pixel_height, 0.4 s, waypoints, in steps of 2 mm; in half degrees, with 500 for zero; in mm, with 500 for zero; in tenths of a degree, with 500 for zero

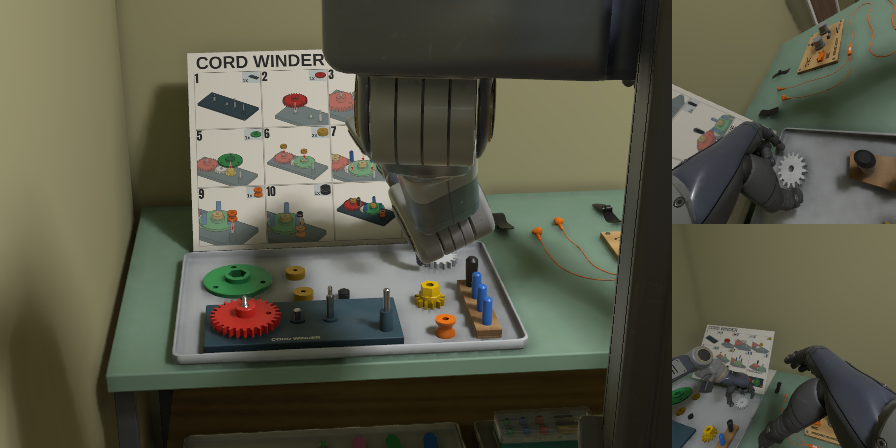R 362 410 1308, -65 72 26, -1 -35 94, 96, tips 15 -12 123, 21 106 124, 4 106 125, -13 107 122, -28 104 102. L 142 670 1461, 1 100 1, -69 1 -73, 42, tips 15 -8 124, 15 -86 126, 6 -44 74, -10 -41 66, -22 -39 59. Base. Camera 1499, 0 40 92, 100 1 0

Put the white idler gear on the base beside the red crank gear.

R636102544500500500500 L438252410500500500488t500491500i500510500m500500501r500500501l501500500 B500500500
